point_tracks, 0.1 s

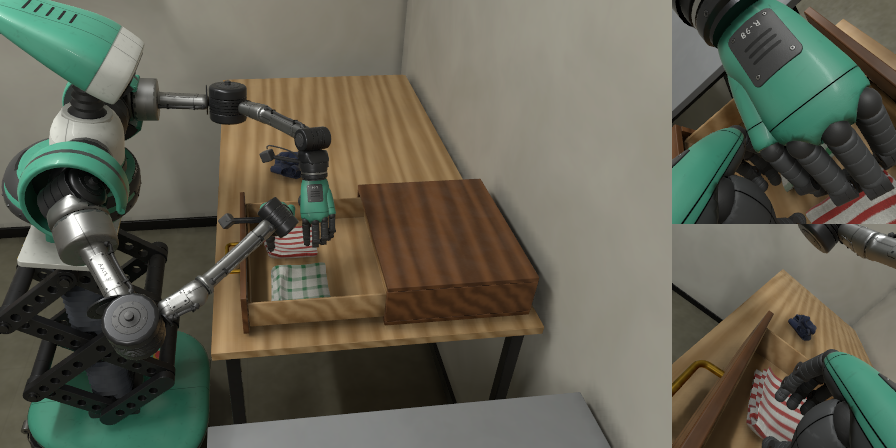R -150 32 1404, -6 64 77, -11 -77 63, 35, tips 15 22 124, 21 72 125, 4 72 125, -13 73 121, -28 75 109. L -63 19 1421, -5 63 77, -12 -77 62, 36, tips 15 -22 124, 21 -72 125, 4 -73 126, -13 -73 121, -27 -75 109. Base. Camera 967, 2 -81 -59
0: (268.1, 202.1, 1.312)
1: (270.0, 246.5, 1.387)
2: (269.0, 227.6, 1.422)
3: (0.015, 0.022, 0.124)
4: (0.021, 0.072, 0.125)
5: (0.004, 0.072, 0.125)
6: (-0.013, 0.073, 0.121)
7: (-0.028, 0.075, 0.109)
10: (308.8, 196.9, 1.328)
11: (306.8, 222.1, 1.438)
12: (309.0, 240.9, 1.403)
13: (0.015, -0.022, 0.124)
14: (0.021, -0.072, 0.125)
15: (0.004, -0.073, 0.126)
16: (-0.013, -0.073, 0.121)
17: (-0.027, -0.075, 0.109)
base: (0.000, 0.000, 0.000)

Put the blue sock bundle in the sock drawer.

0: (267.6, 185.1, 1.279)
1: (269.8, 236.0, 1.340)
2: (268.8, 218.2, 1.382)
3: (0.015, 0.020, 0.124)
5: (0.004, 0.073, 0.125)
10: (307.3, 169.4, 1.331)
11: (306.0, 202.2, 1.434)
12: (308.3, 218.8, 1.393)
13: (0.015, -0.021, 0.124)
